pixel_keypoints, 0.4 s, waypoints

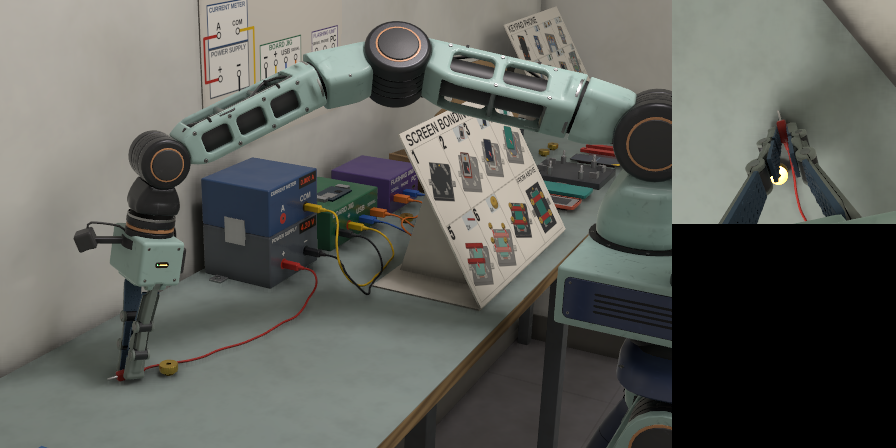R -277 185 1359, -17 96 22, -57 -28 77, 11. Base. Camera 659, 0 -94 -34

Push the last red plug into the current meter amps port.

R314543497305673501299665495 B500500500
